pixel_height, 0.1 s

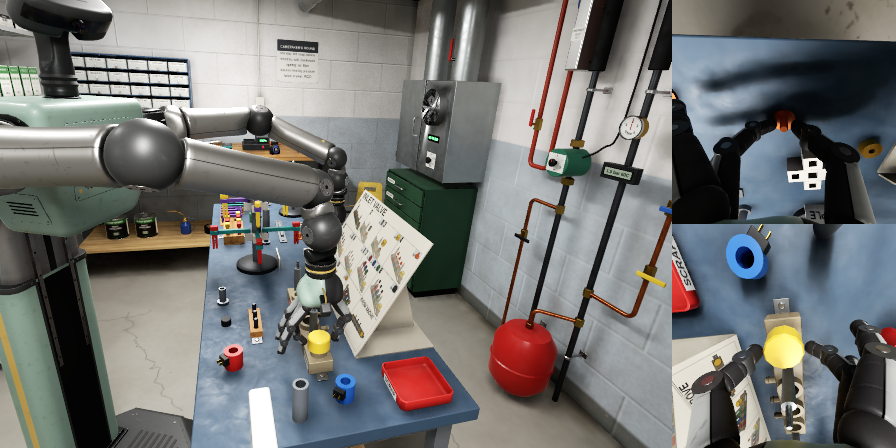R -12 491 660, 1 100 -1, -97 1 -23, 48, tips 0 -34 144, 23 80 144, 0 32 146, -23 80 144. L 16 541 1273, -1 100 -1, 21 0 -98, 15, tips 0 17 145, 23 -103 129, 0 -16 146, -23 -103 129. Base. Camera 564, 2 35 94, 100 -5 0

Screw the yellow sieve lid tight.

R318333077500500500515t500491500i500518490m500506500r500514492 L333242023500500500492t500495500i500499500m500504500r500499500 B500500500
